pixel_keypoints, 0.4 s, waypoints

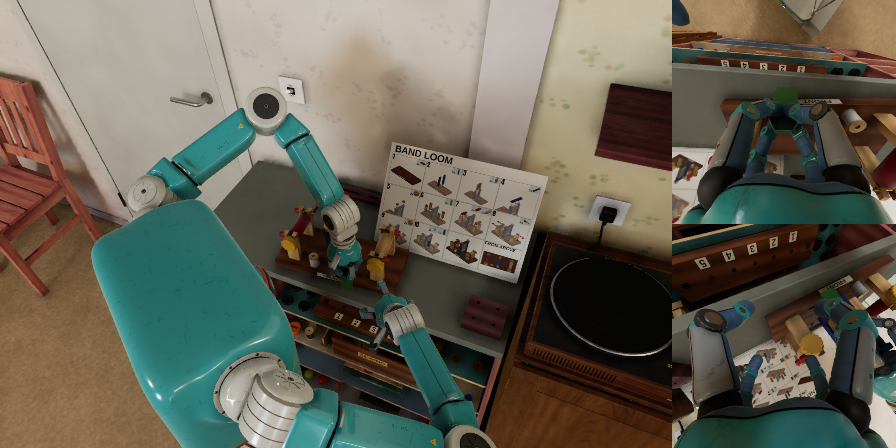R 119 202 1228, -10 -1 99, -22 -97 -4, 83, tips 0 -48 123, 49 0 123, 0 48 123, -48 0 123. L 28 127 1294, 8 69 72, -92 34 -22, 5, tips 0 9 122, 10 0 122, 0 -10 122, -10 0 121. Base. Camera 1125, -8 -69 -72

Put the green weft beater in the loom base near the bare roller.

R558635500551653500542588500t500500500i500500500m500500500r500500500 L512508522513554522519551520t500483489i476500483m500526480r522500485 B500500500
